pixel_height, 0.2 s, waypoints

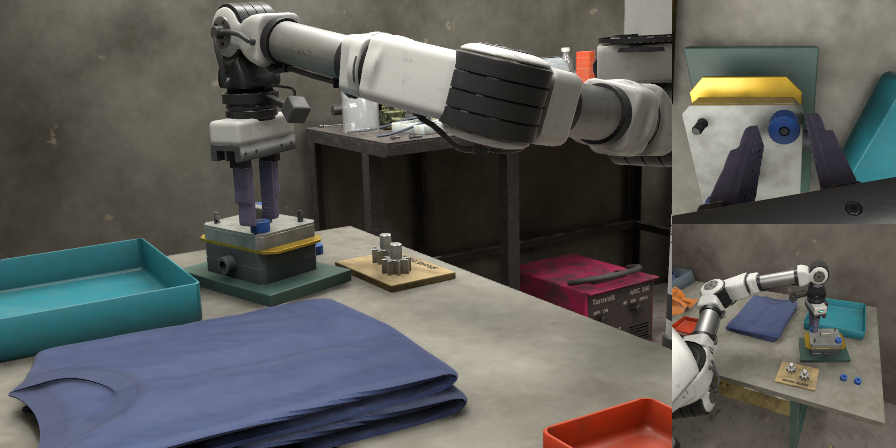R -109 219 1071, 0 100 1, -55 0 -84, 36. Base. Camera 328, -1 22 98, 100 6 0

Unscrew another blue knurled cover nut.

R259219099 B500500500
